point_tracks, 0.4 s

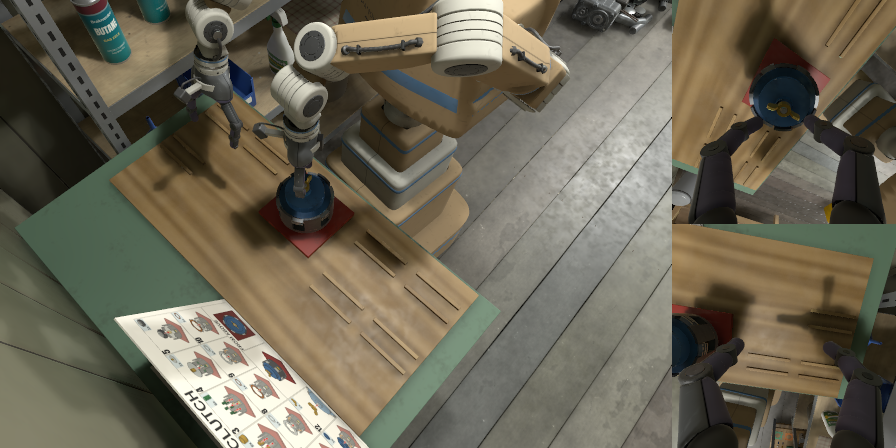R -252 -196 967, -17 61 78, -80 -54 25, 93, tips 0 -55 146, 0 55 147. L -61 -94 925, -2 44 90, 15 -88 44, 48, tips 0 32 145, 0 -33 147. Base. Camera 970, 2 -44 -90
0: (210.9, 78.4, 0.874)
1: (233.4, 141.5, 0.953)
2: (192.9, 114.3, 0.981)
3: (0.000, -0.055, 0.146)
4: (0.000, 0.055, 0.147)
10: (301.5, 138.2, 0.818)
11: (307.2, 161.0, 0.940)
12: (300.9, 189.7, 0.910)
13: (0.000, 0.032, 0.145)
14: (0.000, -0.033, 0.147)
base: (0.000, 0.000, 0.000)

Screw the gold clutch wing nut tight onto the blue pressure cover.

0: (211.2, 78.4, 0.874)
1: (233.6, 141.5, 0.953)
2: (193.1, 114.3, 0.981)
3: (0.000, -0.056, 0.146)
10: (331.0, 127.9, 0.764)
11: (333.6, 148.6, 0.892)
12: (325.8, 189.0, 0.852)
13: (0.000, 0.043, 0.146)
14: (0.000, -0.043, 0.147)
